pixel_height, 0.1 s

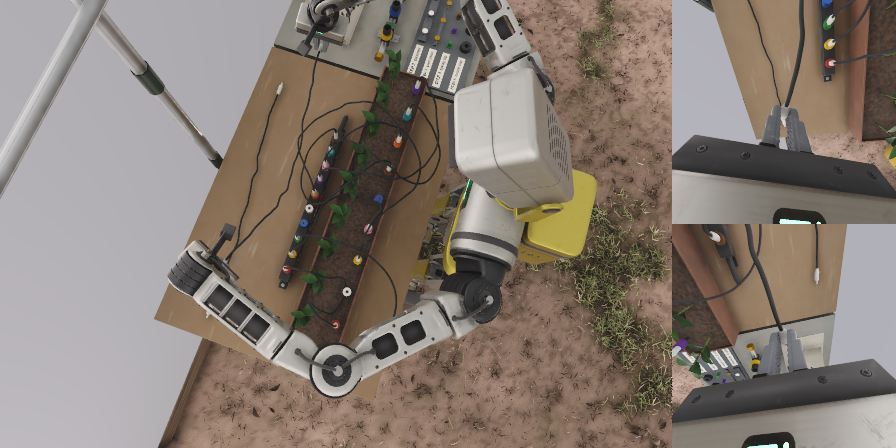R -38 870 640, -7 98 17, -96 -11 26, 11. L -257 866 84, -6 98 16, 71 16 -68, 11. Base. Camera 1135, 0 98 20, 100 0 0

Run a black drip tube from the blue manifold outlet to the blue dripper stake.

R333042300492503504490 L233264304511506493489 B500500500
